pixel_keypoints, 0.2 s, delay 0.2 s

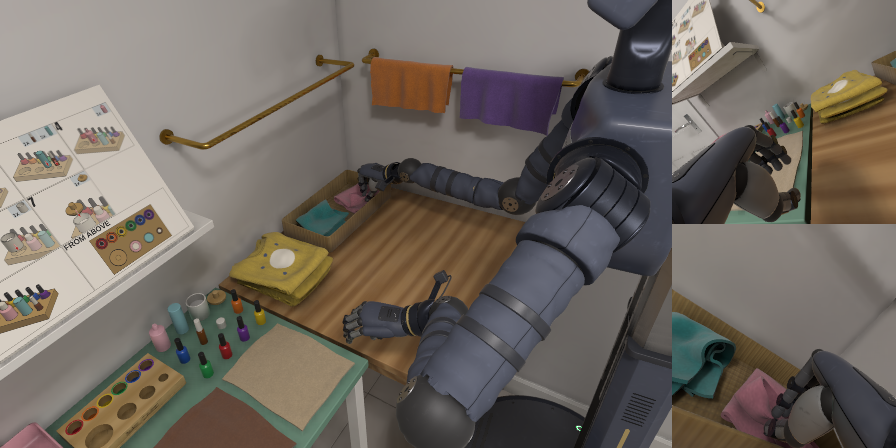R 80 -108 1525, -28 57 77, -68 -69 26, 4, tips 15 14 126, 19 29 115, 5 37 119, -12 47 122, -27 49 109. L 62 232 1017, -29 59 75, 91 41 3, 32, tips 15 -24 124, 21 -70 126, 4 -70 125, -13 -71 122, -28 -73 109. Base. Camera 858, -8 -81 -58

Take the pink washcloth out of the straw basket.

R535412499524450500521446499t495503498i499498498m500500500r500500500l500500500 L547620500t500501501i500500500m500500500r500500500l500500500 B500500500
